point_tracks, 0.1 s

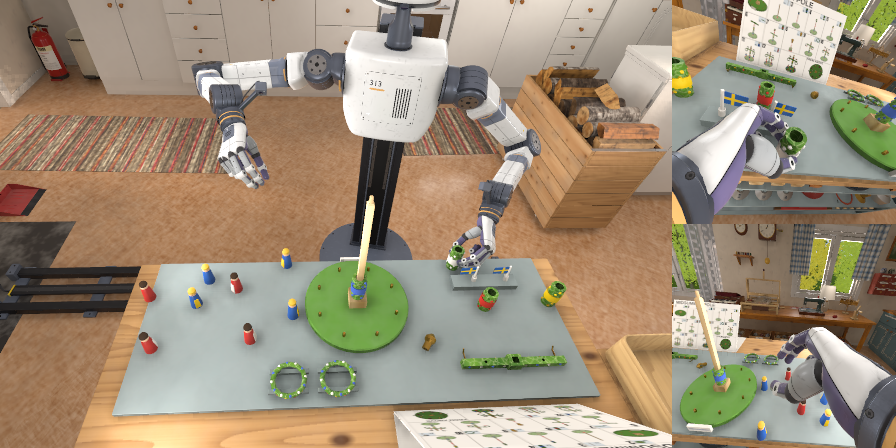R -174 -107 890, 51 81 28, -18 42 -89, 36, tips 15 21 125, 23 72 126, 6 73 126, -10 40 66, -21 39 60. L 346 92 1085, -78 58 23, -33 -69 64, 28, tips 15 -23 125, 24 -66 126, 6 -66 126, -10 -40 64, -21 -39 57. Base. Camera 891, 4 -69 -72
0: (229.5, 131.2, 0.856)
1: (264.0, 173.0, 0.915)
2: (255.4, 180.6, 0.865)
3: (0.015, 0.021, 0.125)
4: (0.023, 0.072, 0.126)
5: (0.006, 0.073, 0.126)
6: (-0.010, 0.040, 0.066)
7: (-0.021, 0.039, 0.060)
10: (494.5, 231.1, 1.057)
11: (452.9, 249.3, 1.100)
12: (462.0, 262.1, 1.069)
13: (0.015, -0.023, 0.125)
14: (0.024, -0.066, 0.126)
15: (0.006, -0.066, 0.126)
16: (-0.010, -0.040, 0.064)
17: (-0.021, -0.039, 0.057)
base: (0.000, 0.000, 0.000)

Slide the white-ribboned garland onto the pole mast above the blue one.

0: (229.5, 131.1, 0.856)
1: (264.0, 173.0, 0.915)
2: (255.5, 180.6, 0.865)
5: (0.007, 0.073, 0.125)
6: (-0.010, 0.040, 0.065)
10: (495.4, 229.4, 1.052)
11: (455.0, 249.7, 1.090)
12: (461.3, 258.5, 1.069)
13: (0.016, -0.037, 0.121)
14: (0.023, -0.058, 0.124)
15: (0.006, -0.058, 0.123)
16: (-0.010, -0.040, 0.061)
17: (-0.020, -0.039, 0.055)
